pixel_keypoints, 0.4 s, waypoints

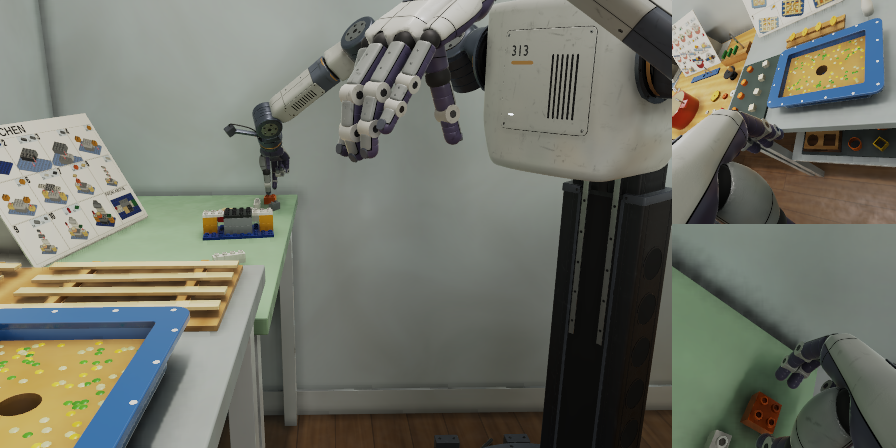R -185 -104 1688, 1 96 27, 3 -27 96, 53, tips 15 13 124, 24 81 125, 7 81 125, -10 40 66, -21 39 60. L 59 -76 521, 1 96 27, 82 -16 55, 96, tips 15 12 123, 21 -106 124, 4 -106 125, -13 -107 122, -28 -104 102. Base. Camera 1150, -1 -96 -26

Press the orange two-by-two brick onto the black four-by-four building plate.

R432388501432454504435447498t500505500i500495500m500494500r500500499l500500501 L570149499
